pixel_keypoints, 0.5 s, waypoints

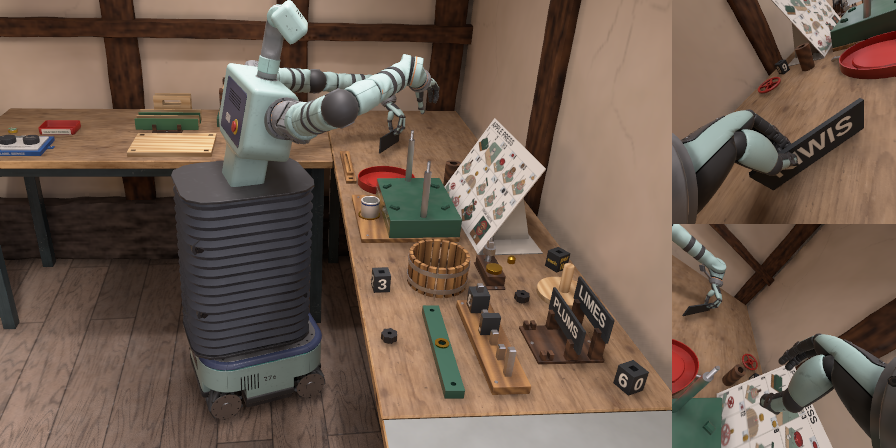R 270 -352 1878, 17 71 69, 54 -65 53, 47, tips 13 10 104, 18 69 106, 3 70 105. L 227 -362 2511, -18 97 19, -86 -25 45, 1, tips 12 -33 104, 16 -46 105, 3 -47 104. Base. Camera 1689, 3 -88 -47

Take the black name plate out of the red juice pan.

R587268499584330499595312500t500499500i500501500m500500500 L562320502555365501557366503t504482492i501515494m501505498 B499500500
